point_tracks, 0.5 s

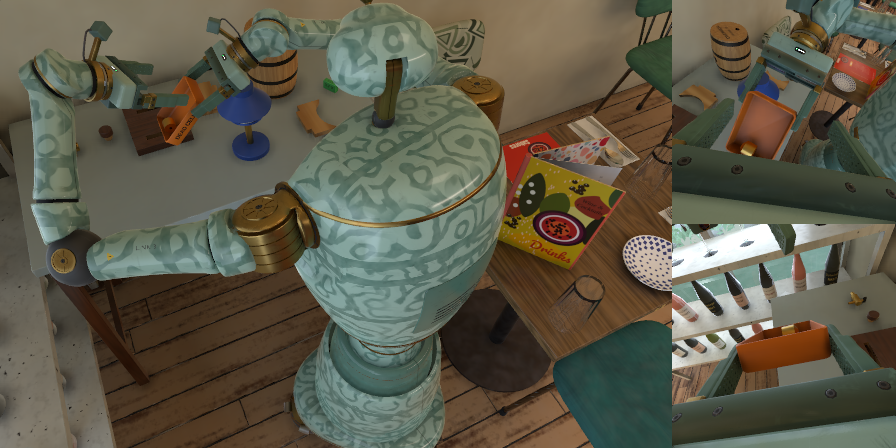R -299 -265 1103, -81 57 17, -42 -75 52, 90. L -328 -266 1012, 61 -16 78, 69 59 -41, 110. Base. Camera 1850, 2 -59 -81
0: (235.4, 59.5, 1.083)
1: (198.1, 112.2, 1.075)
2: (183.6, 79.3, 1.132)
10: (102.9, 80.3, 0.919)
11: (182.0, 100.2, 0.986)
12: (144.0, 67.0, 1.039)
base: (0.000, 0.000, 0.000)

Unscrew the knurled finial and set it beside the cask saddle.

0: (235.6, 59.4, 1.083)
1: (197.6, 110.5, 1.077)
2: (184.4, 80.5, 1.129)
10: (103.1, 80.3, 0.919)
11: (182.2, 100.1, 0.985)
12: (144.1, 66.9, 1.039)
base: (0.021, -0.012, 0.004)
